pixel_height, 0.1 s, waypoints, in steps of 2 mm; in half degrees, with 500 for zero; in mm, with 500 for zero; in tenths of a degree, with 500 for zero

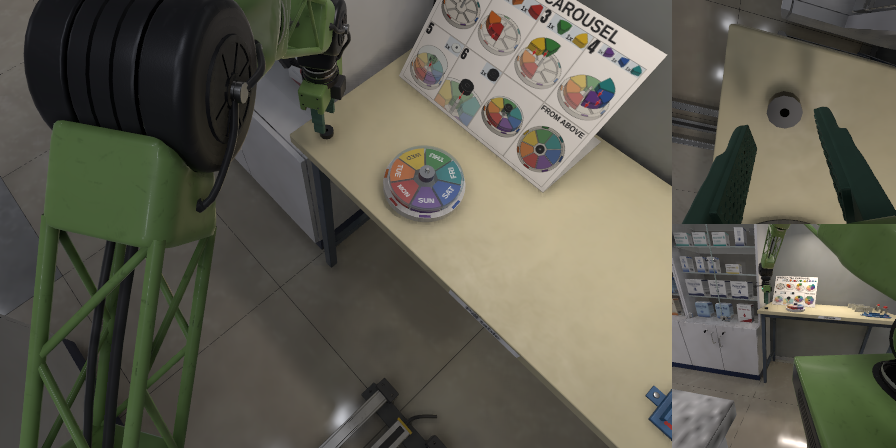R -50 747 615, 0 100 1, 34 -1 94, 46. Base. Camera 1596, -3 90 44, 100 3 0

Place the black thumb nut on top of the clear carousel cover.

R323121421500498501500 B500500500
